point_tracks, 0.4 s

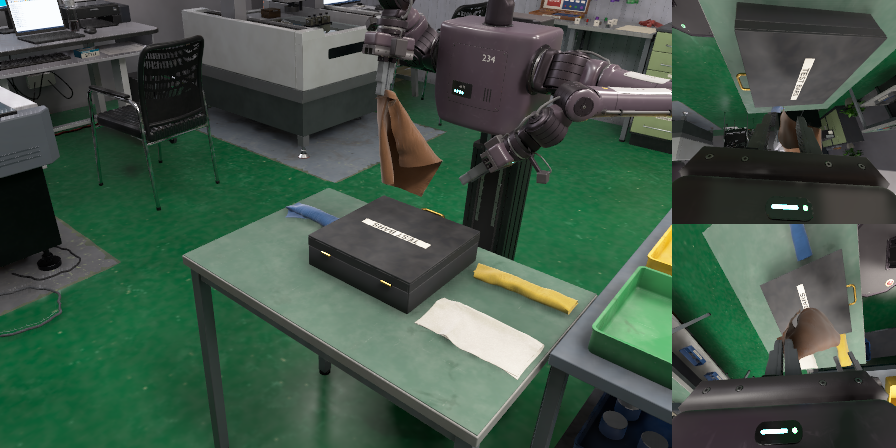R 107 -306 1294, -13 96 27, 83 -4 56, 2. L 312 -109 1325, -64 45 62, -60 21 -77, 35. Base. Camera 797, 1 -88 -48
0: (389.8, 34.3, 1.262)
1: (377.8, 88.7, 1.287)
2: (385.5, 89.5, 1.300)
10: (511.1, 149.0, 1.250)
11: (463.5, 178.2, 1.304)
12: (473.4, 174.8, 1.346)
base: (0.000, 0.000, 0.000)

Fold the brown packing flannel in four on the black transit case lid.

0: (386.2, 35.1, 1.263)
1: (375.1, 89.6, 1.289)
2: (382.0, 90.3, 1.300)
10: (508.3, 149.2, 1.250)
11: (460.9, 178.6, 1.304)
12: (471.0, 175.1, 1.346)
base: (-0.008, 0.005, 0.016)
